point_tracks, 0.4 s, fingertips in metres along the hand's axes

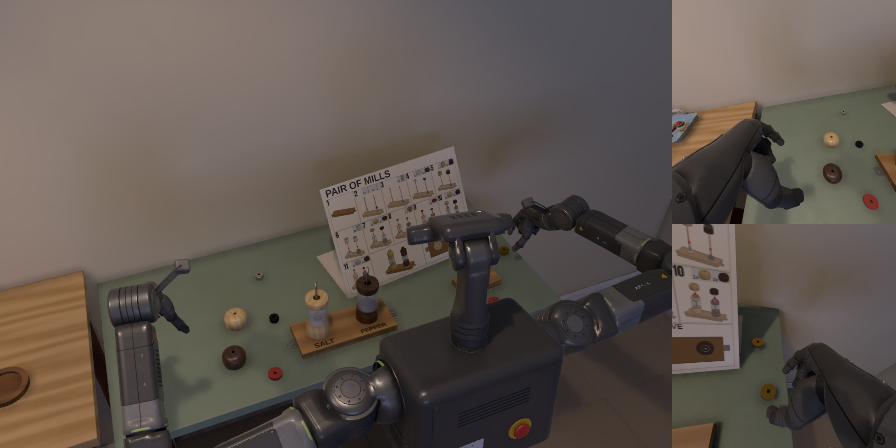R 497 41 1689, -37 71 59, 3 -63 78, 35, tips 15 12 124, 15 81 126, 6 43 74, -10 41 66, -21 40 59. L -328 185 1225, 33 56 76, 62 48 -62, 48, tips 15 -4 124, 15 -89 125, 7 -44 74, -10 -40 66, -22 -39 60. Base. Camera 1164, -2 -78 -63
0: (537.1, 206.4, 1.618)
1: (514.5, 244.2, 1.667)
2: (510.6, 231.4, 1.710)
3 thumb: (0.015, 0.012, 0.124)
4 index: (0.015, 0.081, 0.126)
5 middle: (0.006, 0.043, 0.074)
6 ring: (-0.010, 0.041, 0.066)
7 little: (-0.021, 0.040, 0.059)
10: (139.4, 285.7, 1.134)
11: (180.9, 324.0, 1.204)
12: (166.0, 304.8, 1.246)
13 thumb: (0.015, -0.004, 0.124)
14 index: (0.015, -0.089, 0.125)
15 middle: (0.007, -0.044, 0.074)
16 ring: (-0.010, -0.040, 0.066)
17 little: (-0.022, -0.039, 0.060)
base: (0.000, 0.000, 0.000)

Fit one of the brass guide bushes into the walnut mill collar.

0: (531.3, 213.4, 1.634)
1: (508.8, 249.5, 1.687)
2: (505.7, 238.8, 1.723)
3 thumb: (0.015, 0.018, 0.124)
4 index: (0.015, 0.073, 0.126)
5 middle: (0.006, 0.044, 0.073)
6 ring: (-0.010, 0.041, 0.065)
7 little: (-0.022, 0.040, 0.059)
10: (139.4, 285.7, 1.134)
11: (180.9, 323.9, 1.204)
12: (166.1, 304.8, 1.246)
17 little: (-0.021, -0.039, 0.059)
